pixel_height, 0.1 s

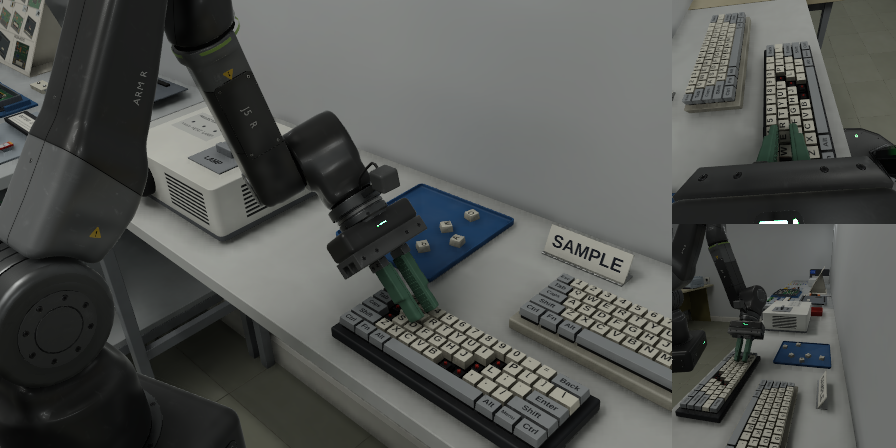R 47 523 656, 46 73 -51, -74 0 -67, 15. Camera 573, -5 52 85, 99 10 0

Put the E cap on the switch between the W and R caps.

R419305050500500500511
